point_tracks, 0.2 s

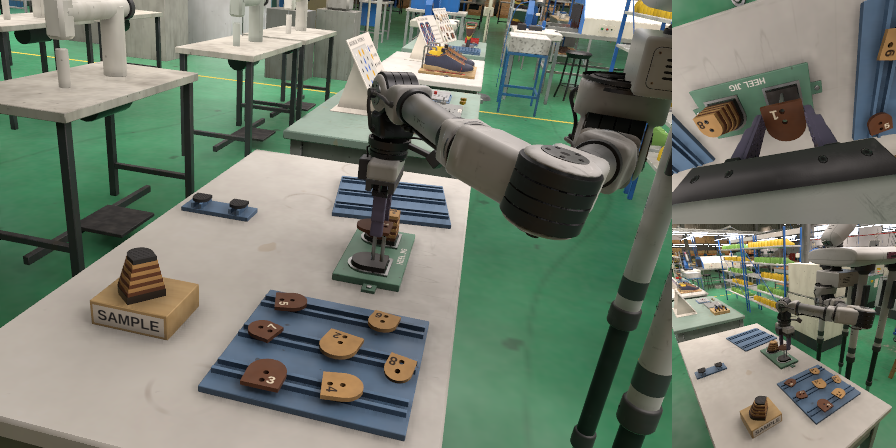R 76 -3 1035, -8 92 39, -24 36 -90, 54. Base. Camera 494, 8 -92 -39
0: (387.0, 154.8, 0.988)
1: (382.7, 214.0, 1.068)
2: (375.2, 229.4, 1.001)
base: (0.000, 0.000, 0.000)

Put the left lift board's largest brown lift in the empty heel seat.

0: (386.3, 158.8, 0.992)
1: (382.1, 218.2, 1.068)
2: (375.4, 232.1, 1.009)
